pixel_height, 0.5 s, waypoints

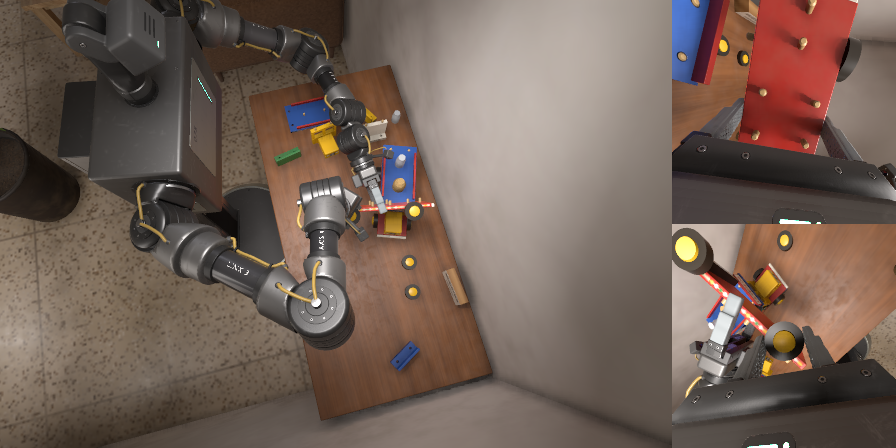R 42 982 267, 28 95 14, -51 27 -81, 51. L 128 1050 312, 37 33 -87, 2 -94 -35, 100. Camera 1310, 0 97 24, 100 0 0

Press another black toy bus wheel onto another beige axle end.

R350215315500500500490 L379206263499500501490
